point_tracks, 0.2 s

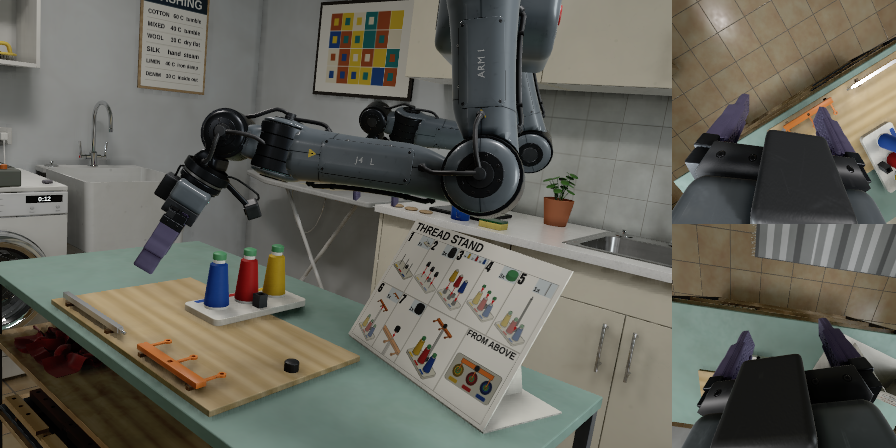R 102 -68 1487, 3 90 44, 90 17 -39, 94. L -269 43 858, -56 82 11, -11 -20 97, 94. Base. Camera 1280, 10 -98 -19
0: (374.8, 151.9, 1.434)
1: (354.2, 193.2, 1.509)
2: (395.5, 199.7, 1.465)
10: (197.1, 184.8, 0.846)
11: (160.8, 242.8, 0.914)
12: (145.3, 261.9, 0.803)
base: (0.000, 0.000, 0.000)

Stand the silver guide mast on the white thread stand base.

0: (374.6, 151.9, 1.434)
1: (354.1, 193.2, 1.509)
2: (395.4, 199.7, 1.464)
10: (197.1, 184.7, 0.845)
11: (160.9, 242.7, 0.914)
12: (145.4, 261.9, 0.803)
base: (-0.001, 0.001, -0.105)
